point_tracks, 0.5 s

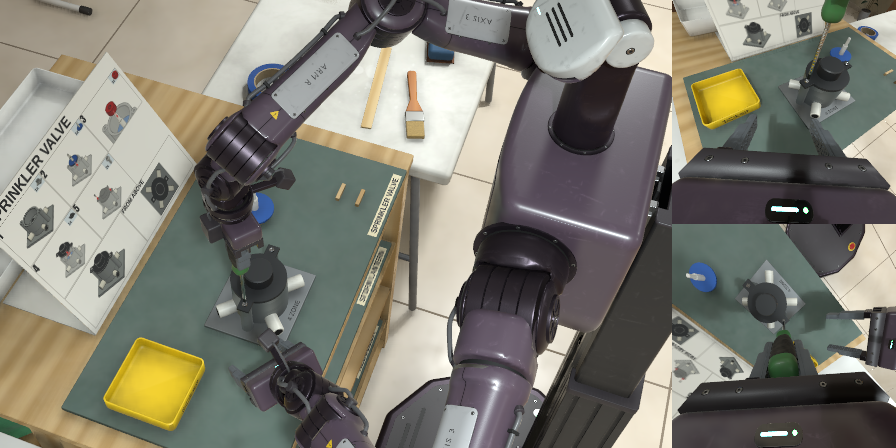R -154 46 1412, -1 58 82, 50 71 -50, 29. L -125 217 1447, -45 -14 88, 82 -47 34, 76. Base. Camera 1434, 1 -58 -81
0: (229.8, 206.9, 1.314)
1: (229.6, 241.1, 1.424)
2: (243.6, 263.7, 1.399)
10: (287.6, 380.1, 1.341)
11: (282.2, 342.8, 1.463)
12: (231.8, 373.6, 1.430)
base: (0.000, 0.000, 0.000)

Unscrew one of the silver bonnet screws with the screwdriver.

0: (231.5, 209.8, 1.321)
1: (234.0, 250.5, 1.423)
2: (241.0, 259.3, 1.414)
10: (287.4, 380.1, 1.341)
11: (282.1, 342.7, 1.463)
12: (231.7, 373.5, 1.430)
